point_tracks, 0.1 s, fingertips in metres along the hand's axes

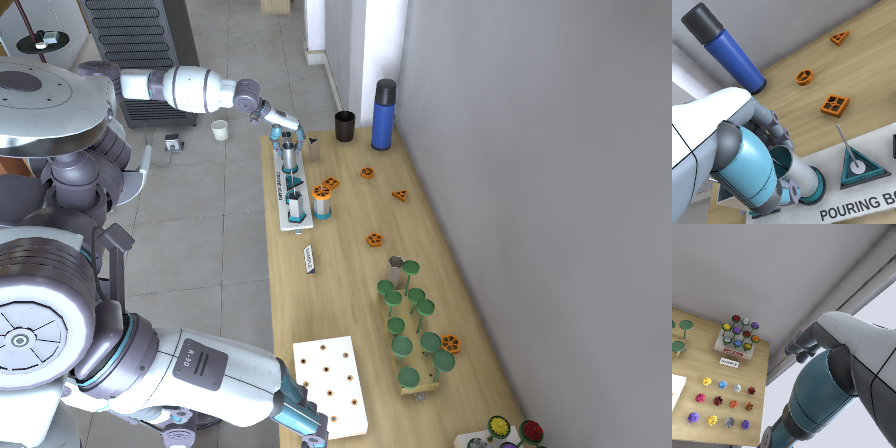R -96 207 472, -1 69 72, 99 9 -8, 119, tips 21 -14 152, 30 130 154, 6 130 155. L -172 -272 1616, 0 70 71, -95 22 -21, 37, tips 22 -28 153, 34 -85 154, 9 -86 154. Base. Camera 1931, 0 -69 -72
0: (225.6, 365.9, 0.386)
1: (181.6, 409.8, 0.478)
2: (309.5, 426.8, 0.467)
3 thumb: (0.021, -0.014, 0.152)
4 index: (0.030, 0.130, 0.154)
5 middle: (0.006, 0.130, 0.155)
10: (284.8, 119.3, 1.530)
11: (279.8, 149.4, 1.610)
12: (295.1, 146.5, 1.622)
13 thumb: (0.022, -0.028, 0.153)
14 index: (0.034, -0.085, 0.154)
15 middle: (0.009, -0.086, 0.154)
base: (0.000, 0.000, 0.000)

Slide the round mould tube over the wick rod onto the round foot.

0: (225.6, 366.0, 0.386)
1: (181.6, 409.9, 0.478)
2: (309.5, 426.8, 0.466)
10: (284.7, 120.5, 1.534)
11: (281.8, 150.1, 1.615)
12: (293.1, 148.0, 1.624)
13 thumb: (0.024, -0.056, 0.146)
14 index: (0.032, -0.072, 0.152)
15 middle: (0.009, -0.071, 0.150)
